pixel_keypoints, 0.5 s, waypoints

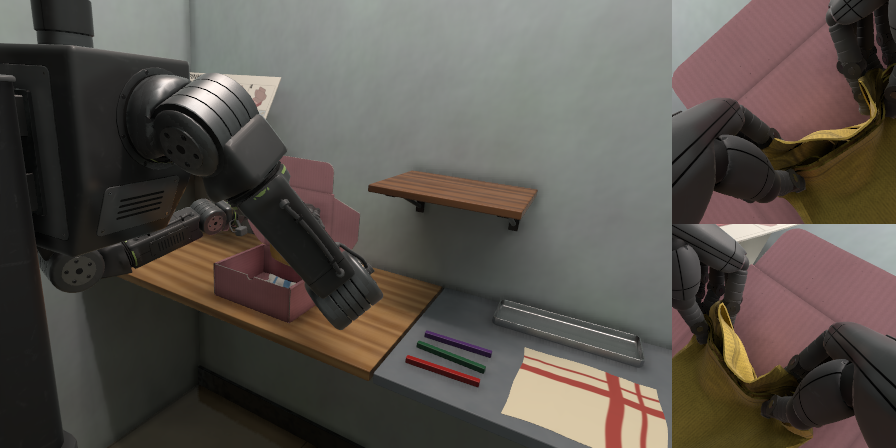R -93 8 1120, -8 46 88, 2 -89 46, 1, tips 14 30 106, 19 44 106, 4 45 106, -10 38 101, -23 40 92. L -172 -11 1160, 44 48 76, -47 84 -26, 1, tips 13 -32 105, 21 -46 107, 3 -46 107, -11 -38 103, -23 -40 92. Base. Camera 528, 7 -95 -29

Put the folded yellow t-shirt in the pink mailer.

R461505516462542513462535510t503531486i497482492m501491495r500499499l500501500 L409493515433529513435524512t503470484i495519492m501511495r500500500l500500500 B500500500
